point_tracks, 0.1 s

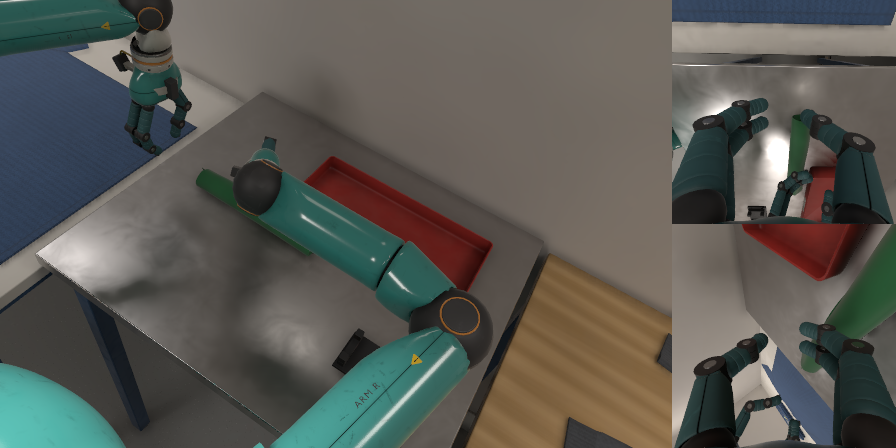R -130 -93 901, -13 -20 97, -27 95 16, 34, tips 0 -27 146, 12 25 147, -12 25 147. L -300 -151 889, -15 65 75, 55 -57 61, 35, tips 0 27 146, 12 -25 147, -12 -25 147. Base. Camera 725, 15 -64 -75
0: (260.4, 177.5, 0.785)
1: (265.1, 155.0, 0.897)
2: (257.5, 184.9, 0.906)
3: (0.000, -0.027, 0.146)
4: (0.012, 0.025, 0.147)
5: (-0.012, 0.025, 0.147)
10: (154.4, 76.6, 0.800)
11: (174.2, 128.9, 0.906)
12: (150.0, 143.8, 0.873)
13: (0.000, 0.027, 0.146)
14: (0.012, -0.025, 0.147)
15: (-0.012, -0.025, 0.147)
base: (0.000, 0.000, 0.000)

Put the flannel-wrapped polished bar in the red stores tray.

0: (262.8, 171.8, 0.778)
1: (270.1, 153.6, 0.896)
2: (256.8, 194.6, 0.898)
3: (0.000, -0.037, 0.146)
4: (0.012, 0.036, 0.147)
5: (-0.012, 0.036, 0.146)
10: (166.6, 83.0, 0.804)
11: (189.9, 132.1, 0.916)
12: (157.6, 152.7, 0.870)
13: (0.000, 0.037, 0.145)
14: (0.012, -0.036, 0.146)
15: (-0.012, -0.036, 0.146)
